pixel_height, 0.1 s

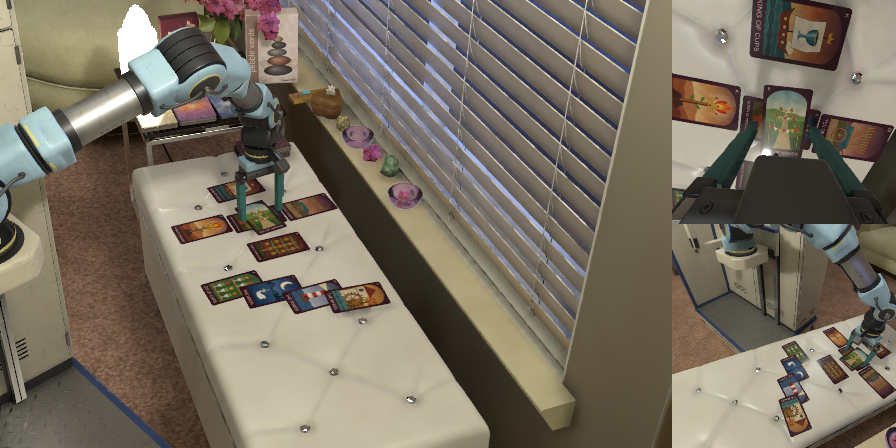R -129 1189 1727, 0 100 0, 85 0 53, 76. Camera 1209, 2 58 82, 100 -3 0

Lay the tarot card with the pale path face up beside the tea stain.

R260214010500500500500
